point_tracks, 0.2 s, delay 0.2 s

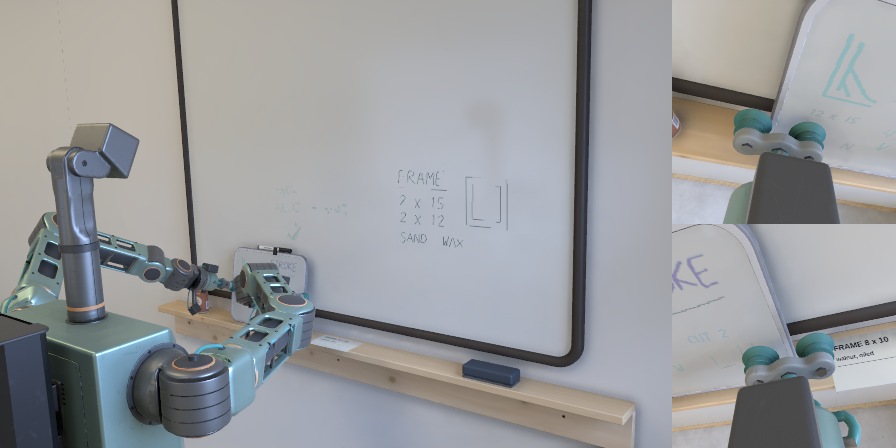R -102 193 1864, 56 20 80, 81 8 -58, 40. L -310 174 2035, 60 21 77, 77 9 -63, 40. Camera 1592, -4 -98 -17
0: (266.9, 291.1, 1.768)
1: (287.2, 294.9, 1.882)
2: (305.0, 298.2, 1.847)
10: (195.3, 277.6, 1.943)
11: (234.0, 285.2, 2.016)
12: (219.8, 282.3, 2.054)

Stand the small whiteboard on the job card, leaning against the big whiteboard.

0: (272.0, 294.2, 1.795)
1: (298.5, 292.2, 1.898)
2: (304.3, 293.3, 1.887)
10: (203.0, 281.2, 1.968)
11: (237.0, 281.5, 2.056)
12: (232.3, 280.5, 2.068)
